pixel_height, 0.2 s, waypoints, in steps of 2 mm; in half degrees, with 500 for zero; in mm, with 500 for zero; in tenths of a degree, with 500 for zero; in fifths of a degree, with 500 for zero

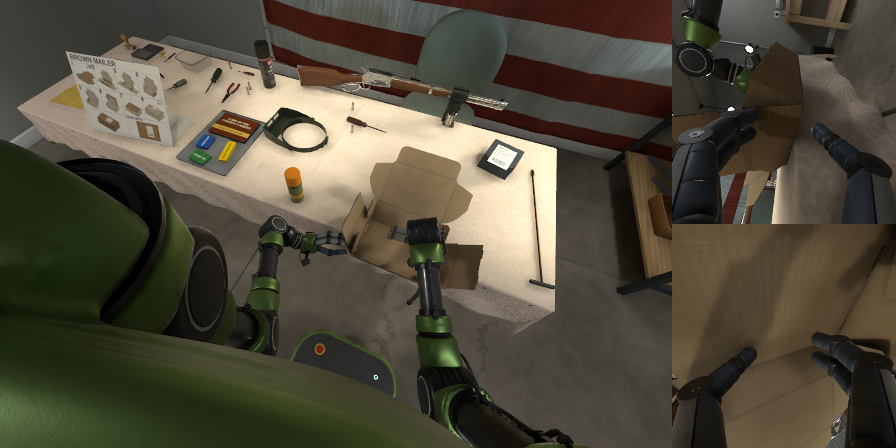R 227 788 396, -25 84 48, -89 -39 23, 60, tips 0 -39 146, 12 38 147, -12 38 146. L 24 800 373, 99 -3 -12, 2 100 -4, 58, tips 0 39 146, 12 -35 147, -12 -38 147. Base. Head 24 60. Camera 1563, 0 87 50, 100 0 0

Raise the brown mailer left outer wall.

R402241381498500503524t500477499m500500500 L348246386514514513503t500499500i500493500m500500500 B500500500 E499500
